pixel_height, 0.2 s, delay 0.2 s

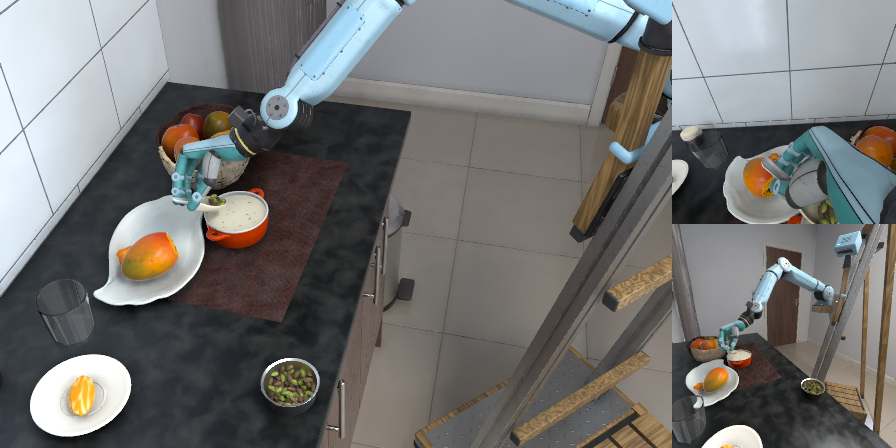R -269 812 973, -38 75 -54, -86 -8 50, 9, tips 15 31 125, 21 56 126, 5 55 126, -13 55 121, -27 51 109. Camera 953, 0 67 74, 100 1 0

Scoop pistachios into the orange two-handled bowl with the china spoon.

R184197140500501500491t500514496i499492497m500499500r501497499
